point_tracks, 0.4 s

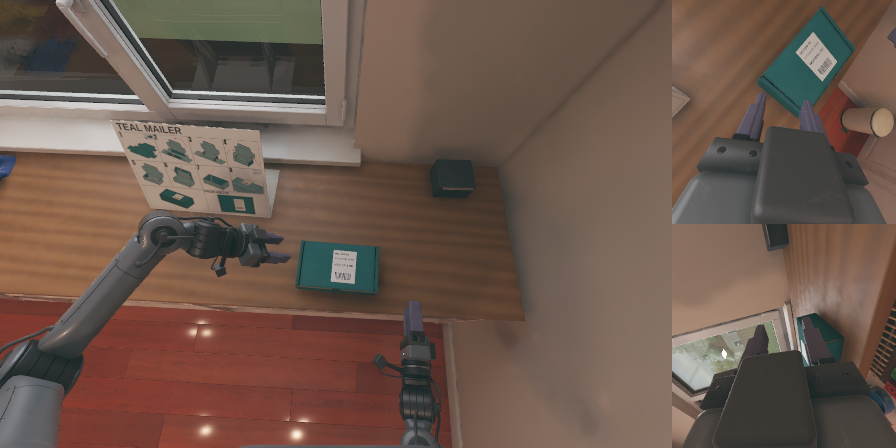R 196 222 714, 9 -83 55, -1 55 84, 50. L -147 67 737, 61 17 78, 41 77 -49, 50. Base. Head 0 69. Camera 1615, 0 -36 -93
0: (413.9, 359.9, 0.649)
1: (414.3, 304.6, 0.685)
2: (407.7, 312.4, 0.744)
10: (240.8, 242.9, 0.644)
11: (284.2, 258.9, 0.720)
12: (276.0, 237.8, 0.754)
base: (0.000, 0.000, 0.000)
head: (0.001, 1.199)

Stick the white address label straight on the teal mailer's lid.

done
